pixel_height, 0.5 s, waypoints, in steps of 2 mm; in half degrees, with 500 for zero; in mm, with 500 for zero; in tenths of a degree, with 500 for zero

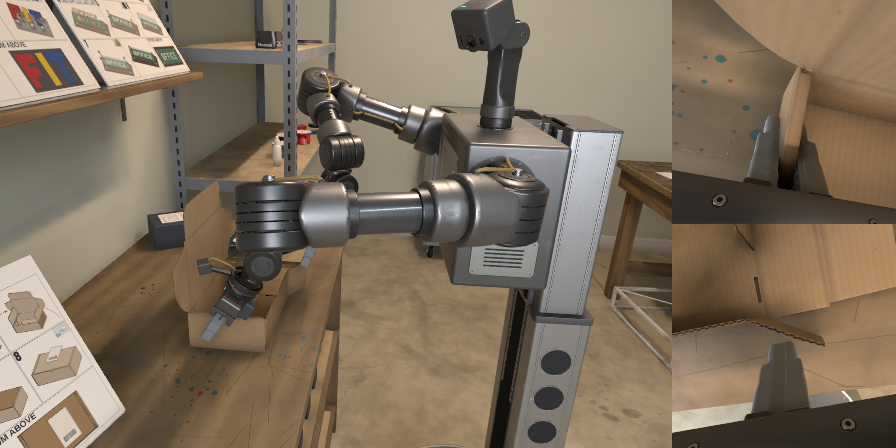R -59 530 1173, -36 93 -4, 8 7 99, 0. L -240 580 927, -54 84 5, 10 0 99, 9. Base. Camera 1437, 1 35 94, 100 -3 0

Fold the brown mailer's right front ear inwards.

R303281424491497492500 L207337421501500503495 B500500500
